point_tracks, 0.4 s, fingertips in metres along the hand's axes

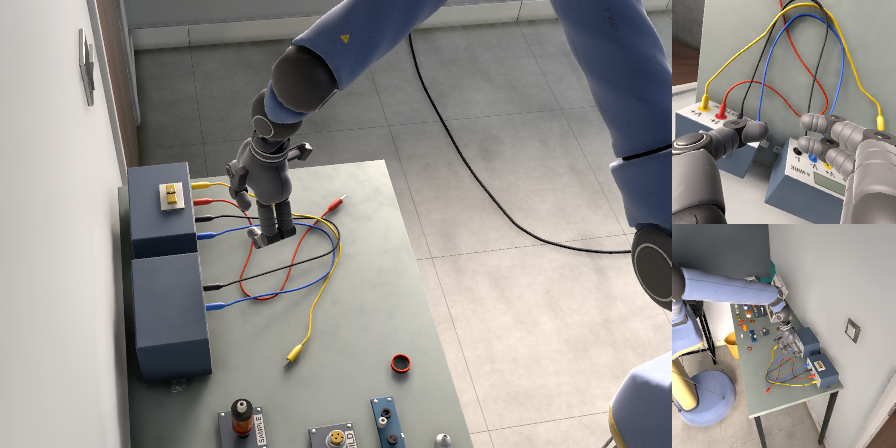R -140 -6 1446, -21 58 79, 52 75 -41, 35, tips 0 -30 158, 15 28 160, -15 28 160. Base. Camera 1248, 6 -63 -77
0: (261.8, 174.6, 1.352)
1: (243.5, 207.0, 1.458)
2: (259.3, 231.6, 1.435)
3 thumb: (0.000, -0.030, 0.158)
4 index: (0.015, 0.028, 0.160)
5 middle: (-0.015, 0.028, 0.160)
base: (0.000, 0.000, 0.000)

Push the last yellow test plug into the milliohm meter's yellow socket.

0: (287.0, 220.6, 1.302)
1: (267.0, 254.8, 1.405)
2: (287.6, 278.3, 1.384)
3 thumb: (0.000, -0.030, 0.159)
5 middle: (-0.015, 0.029, 0.160)
